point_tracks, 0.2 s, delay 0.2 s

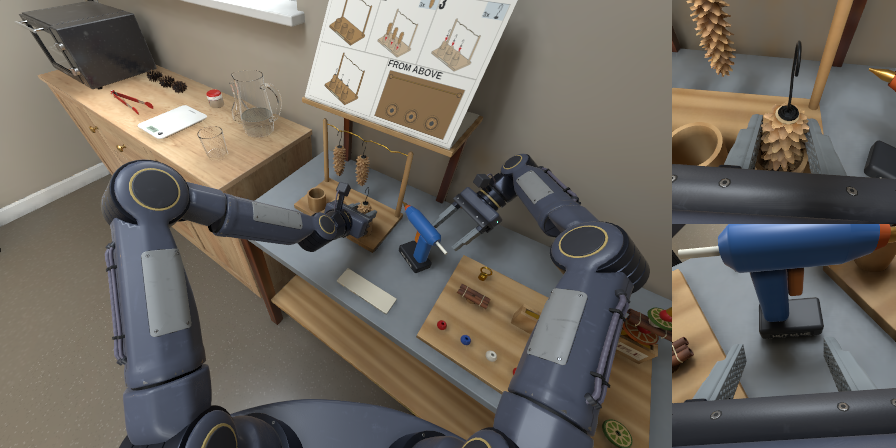R 289 27 764, -68 67 32, -39 -69 62, 74. L 80 -37 802, 55 -24 80, 79 45 -41, 39. Base. Camera 650, 0 -67 -74
0: (484.2, 201.8, 0.726)
1: (457.4, 246.6, 0.735)
2: (435.0, 221.2, 0.793)
10: (340.7, 219.9, 0.707)
11: (373.4, 214.3, 0.790)
12: (355.4, 205.0, 0.815)
base: (0.000, 0.000, 0.000)

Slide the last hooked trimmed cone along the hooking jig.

0: (484.2, 201.8, 0.726)
1: (457.4, 246.6, 0.735)
2: (435.1, 221.3, 0.793)
10: (341.3, 207.7, 0.676)
11: (373.6, 202.4, 0.762)
12: (358.0, 194.6, 0.782)
